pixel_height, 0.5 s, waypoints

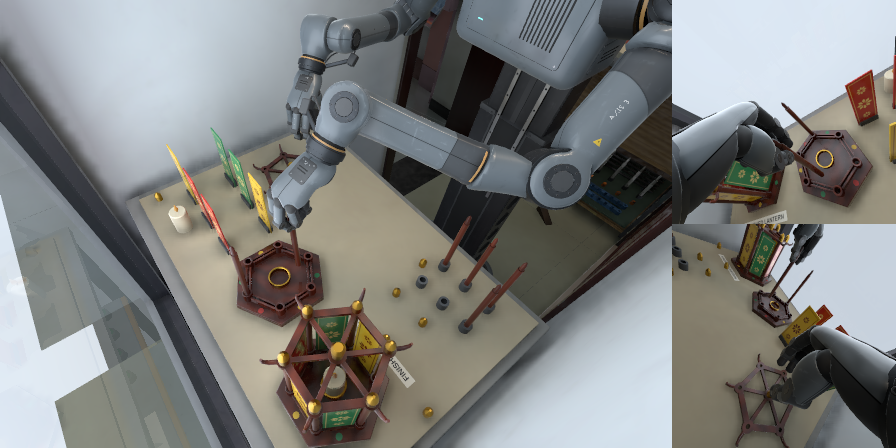R -48 581 742, 1 100 0, -40 0 -92, 30, tips 17 24 124, 26 70 124, 6 69 124, -13 40 67. L -61 515 406, -2 100 -2, 71 3 70, 1, tips 17 -39 123, 25 -59 125, 6 -53 124, -13 -42 57. Base. Camera 748, 3 79 61, 100 -4 0

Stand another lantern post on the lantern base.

R308129167500500500501t500500500i500500500m500500500r500500500 L236208230500521502499t502487496i499509497m500503498r500499500 B500500500
